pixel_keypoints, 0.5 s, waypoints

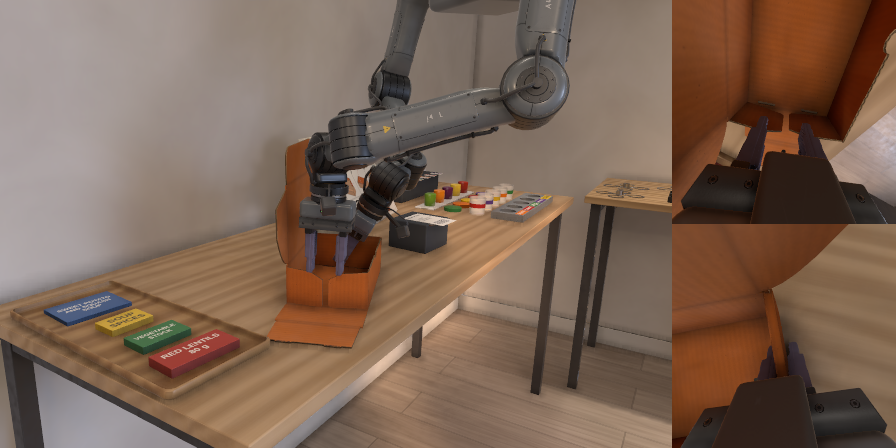R 12 73 1247, -49 80 34, 19 -28 94, 15. L -20 77 1007, -5 97 24, 98 9 -16, 44. Base. Camera 402, 2 -97 -24

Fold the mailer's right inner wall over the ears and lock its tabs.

R530496505503561509505554503 L492475504508571504472566505 B500500500
